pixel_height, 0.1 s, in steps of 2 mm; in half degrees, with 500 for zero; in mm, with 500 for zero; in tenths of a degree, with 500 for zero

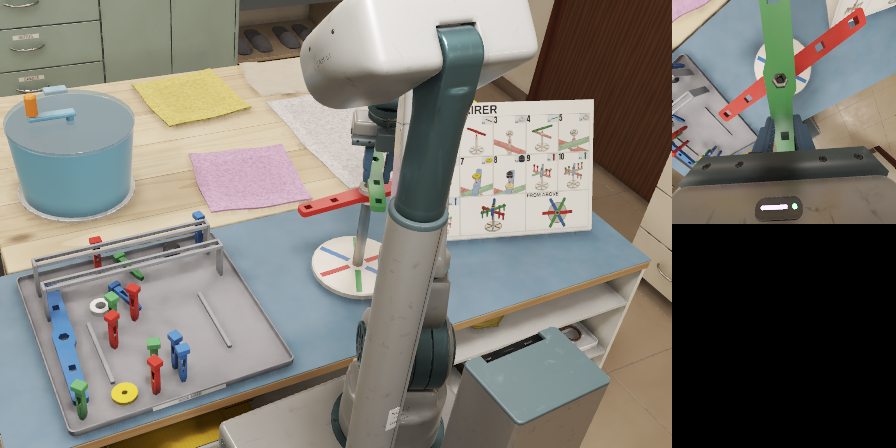R 159 802 1215, 0 100 1, 100 0 3, 25. Base. Camera 1901, 6 60 80, 99 -10 0

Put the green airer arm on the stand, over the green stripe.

R374180543500500500492 B500500500
